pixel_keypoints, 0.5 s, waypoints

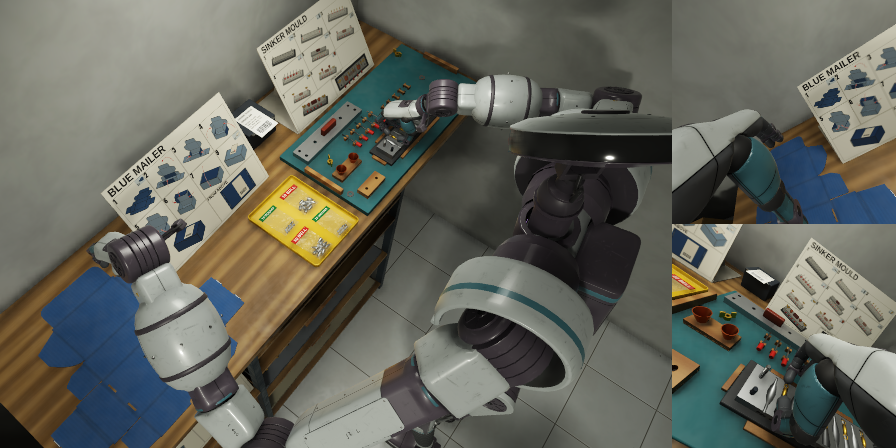R 180 -273 1716, -4 53 84, -80 -53 29, 12, tips 24 35 134, 26 79 135, 9 56 81. L -443 105 1195, -3 54 84, 86 45 -26, 119, tips 21 13 152, 30 -130 154, 6 -130 154. Base. Camera 1342, 3 -54 -84

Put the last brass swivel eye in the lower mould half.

R561328500561373499551364501t500499500i500501500m500500500 L281528500 B500500500
